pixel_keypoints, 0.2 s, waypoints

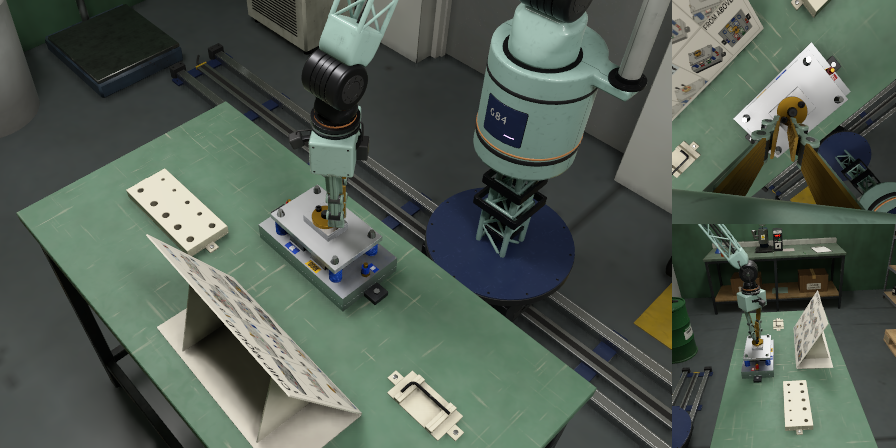R 2 -22 1416, 1 66 75, 15 -74 66, 16. Base. Camera 1198, -1 -66 -75

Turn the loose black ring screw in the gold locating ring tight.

R498422498497491502502480494 B500500500
